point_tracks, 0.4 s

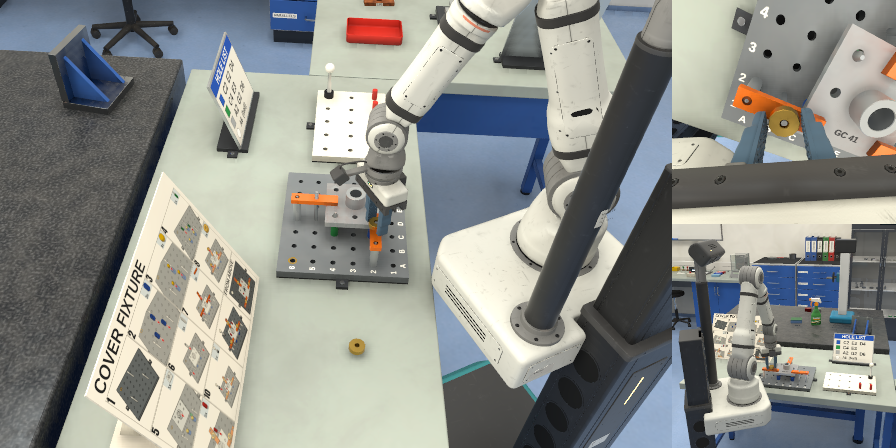R 79 -4 1245, -4 71 70, -46 -64 62, 33. Base. Camera 1816, 4 -71 -70
0: (381.4, 174.0, 1.161)
1: (382.6, 230.0, 1.228)
2: (369.0, 212.6, 1.261)
base: (0.000, 0.000, 0.000)

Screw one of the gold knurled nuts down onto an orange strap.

0: (381.6, 174.9, 1.160)
1: (392.2, 223.7, 1.243)
2: (359.4, 220.2, 1.246)
